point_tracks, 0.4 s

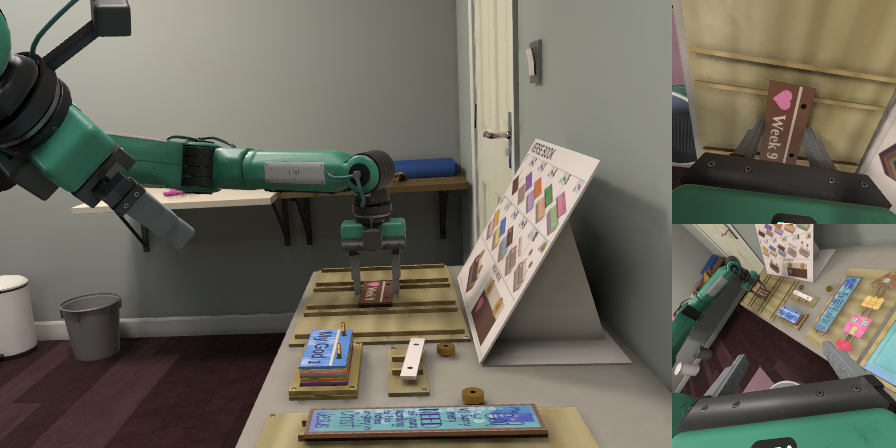R -169 -23 570, 38 44 82, 66 49 -57, 110. L 73 113 1187, 7 98 18, 99 -5 -13, 58. Camera 354, -6 -98 -18
0: (35.7, 117.2, 0.472)
1: (104.9, 163.1, 0.607)
2: (178.9, 234.1, 0.533)
10: (371.9, 220.4, 1.165)
11: (397.5, 285.1, 1.182)
12: (354.3, 286.5, 1.192)

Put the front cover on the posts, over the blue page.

0: (35.8, 117.4, 0.472)
1: (105.1, 163.2, 0.607)
2: (179.1, 234.2, 0.533)
10: (371.2, 213.5, 1.162)
11: (395.8, 278.5, 1.179)
12: (354.6, 279.9, 1.189)
